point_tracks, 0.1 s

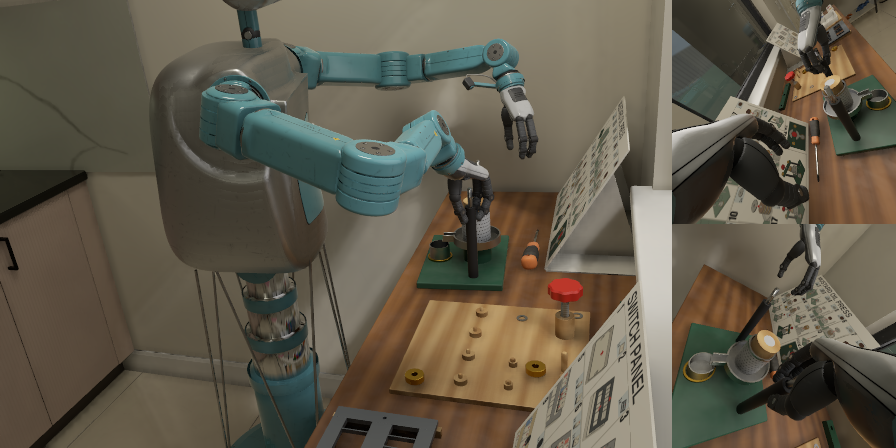R 268 -18 1314, 12 91 39, 85 -30 43, 16, tips 15 30 124, 24 62 126, 6 60 125. L 418 -174 1515, 12 91 39, -23 -35 91, 58, tips 15 -10 125, 24 -83 125, 7 -83 126. Base. Camera 680, -12 -91 -39
0: (466.7, 156.4, 1.267)
1: (462.6, 216.5, 1.306)
2: (476.3, 211.2, 1.322)
3: (0.015, 0.030, 0.124)
4: (0.024, 0.062, 0.126)
5: (0.006, 0.060, 0.125)
10: (516.0, 95.7, 1.469)
11: (508.9, 143.3, 1.550)
12: (525.2, 151.7, 1.480)
13: (0.015, -0.010, 0.125)
14: (0.024, -0.083, 0.125)
15: (0.007, -0.083, 0.126)
base: (0.000, 0.000, 0.000)

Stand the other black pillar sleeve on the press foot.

0: (466.2, 146.5, 1.260)
1: (461.3, 207.4, 1.298)
2: (476.7, 201.6, 1.315)
3: (0.015, 0.029, 0.124)
4: (0.024, 0.065, 0.125)
5: (0.006, 0.062, 0.126)
10: (515.9, 95.6, 1.469)
11: (508.7, 143.2, 1.550)
12: (525.1, 151.6, 1.479)
14: (0.024, -0.082, 0.125)
